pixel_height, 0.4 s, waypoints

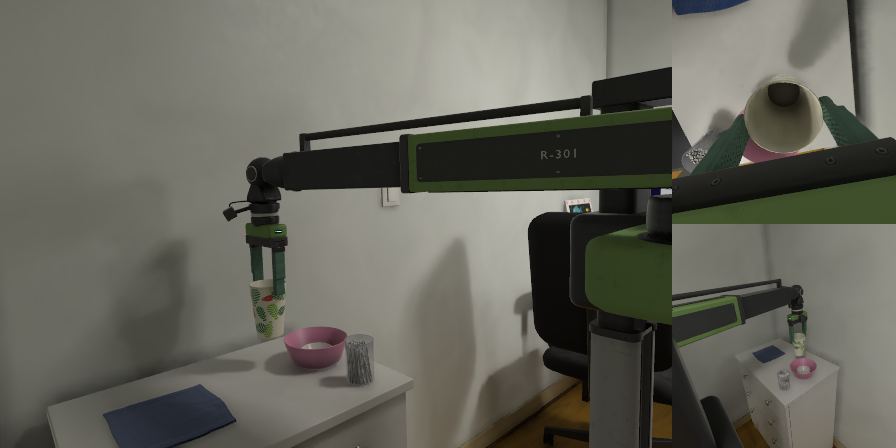R -165 235 987, -1 100 0, -62 -1 78, 83. Camera 426, 0 10 100, 100 4 0

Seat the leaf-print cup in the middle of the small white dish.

R313282191500500499494
